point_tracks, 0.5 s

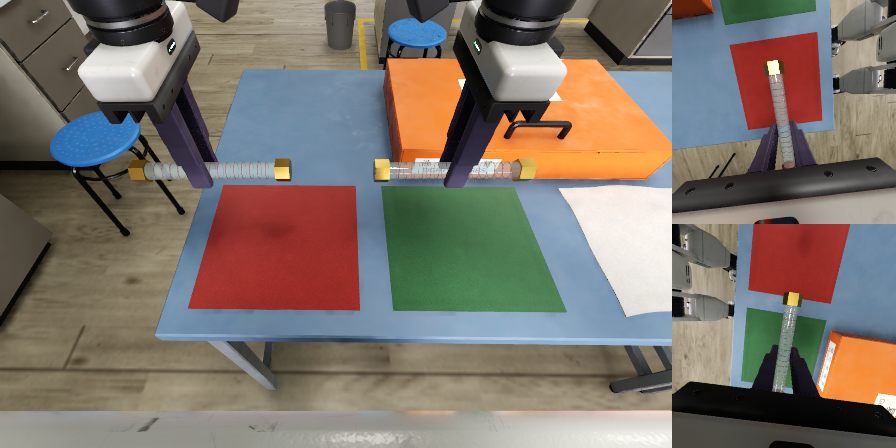R 150 -70 402, 0 58 82, 0 -82 58, 22. L -170 -70 402, 0 58 82, 0 82 -58, 22. Base. Head 0 55. Camera 461, 0 -57 -82
0: (489.7, 79.1, 0.304)
1: (455.8, 180.3, 0.390)
2: (448.6, 156.6, 0.414)
10: (159.5, 79.6, 0.304)
11: (198.6, 180.8, 0.389)
12: (206.6, 157.0, 0.414)
base: (0.000, 0.000, 0.000)
head: (-0.001, 0.959)

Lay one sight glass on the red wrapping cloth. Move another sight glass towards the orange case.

0: (490.0, 87.7, 0.311)
1: (458.8, 183.6, 0.399)
2: (447.8, 163.0, 0.420)
10: (169.2, 88.0, 0.311)
11: (208.3, 183.8, 0.398)
12: (210.1, 163.3, 0.420)
